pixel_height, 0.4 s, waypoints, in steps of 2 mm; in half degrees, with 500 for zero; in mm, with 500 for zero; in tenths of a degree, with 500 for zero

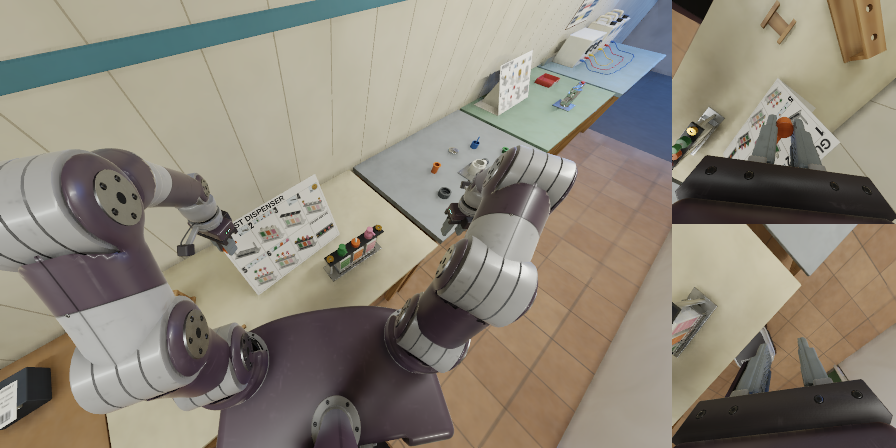R 392 640 412, 0 100 0, 100 0 3, 38. L -307 558 303, -3 100 -4, -93 -1 37, 22. Base. Camera 1709, 0 82 57, 100 0 0

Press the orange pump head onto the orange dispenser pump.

L263242575500562498491 B500500500
